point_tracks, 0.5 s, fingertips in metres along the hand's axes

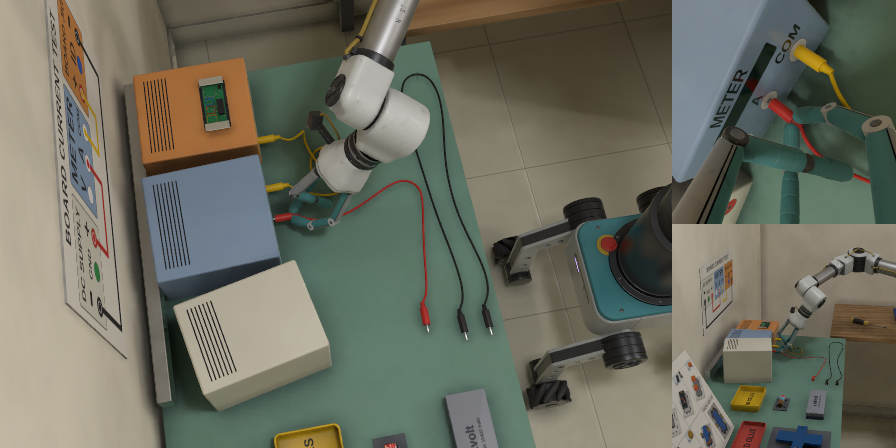R -76 -17 1414, -54 42 73, 81 4 58, 41, tips 0 53 155, 7 12 200, -7 12 201. Camera 1351, -2 -37 -93
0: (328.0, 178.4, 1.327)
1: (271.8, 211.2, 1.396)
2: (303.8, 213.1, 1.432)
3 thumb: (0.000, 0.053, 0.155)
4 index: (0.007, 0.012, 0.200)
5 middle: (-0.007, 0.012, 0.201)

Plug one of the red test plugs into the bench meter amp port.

0: (322.4, 179.0, 1.326)
1: (270.3, 211.9, 1.399)
2: (293.4, 213.5, 1.425)
4 index: (-0.009, 0.001, 0.194)
5 middle: (0.008, 0.000, 0.195)
